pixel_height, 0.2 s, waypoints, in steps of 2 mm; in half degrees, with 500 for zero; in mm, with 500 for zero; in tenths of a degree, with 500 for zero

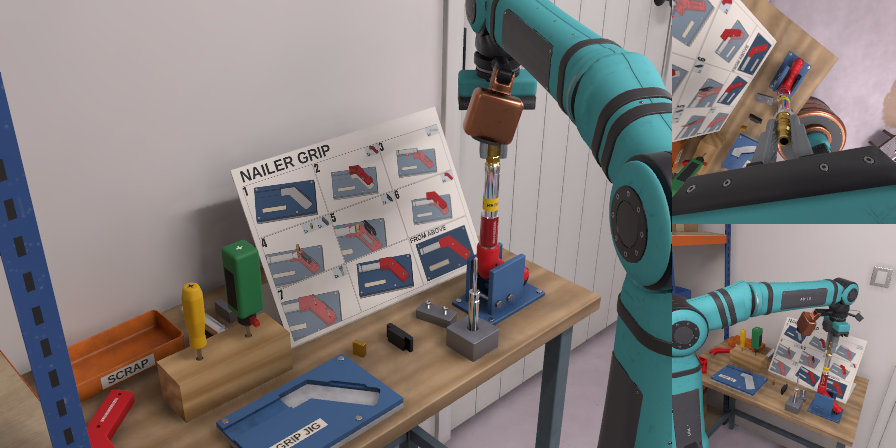R 219 558 1208, 0 100 0, 100 0 -9, 18. Base. Camera 1615, -2 49 87, 100 4 0

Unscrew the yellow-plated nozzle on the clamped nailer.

R492148529500496500482 B500500500
